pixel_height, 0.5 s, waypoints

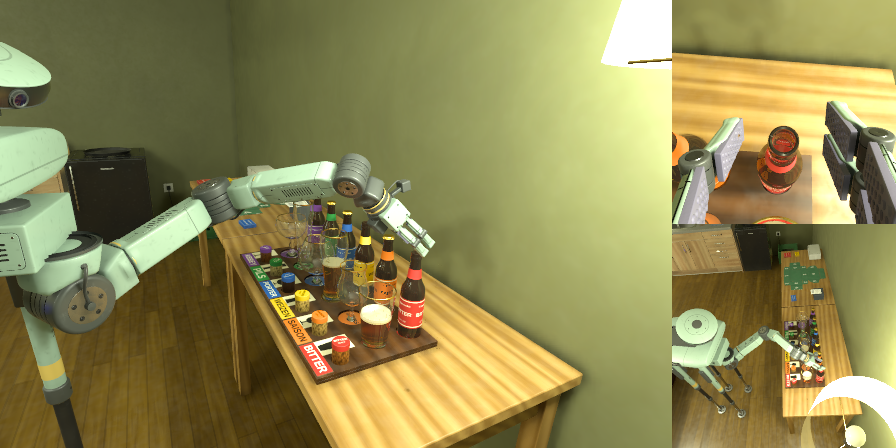R 196 334 857, 65 69 31, 48 -5 -88, 60. Base. Camera 602, 1 33 95, 100 -2 0

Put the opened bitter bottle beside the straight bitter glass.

R394222319510462492530 B500500500
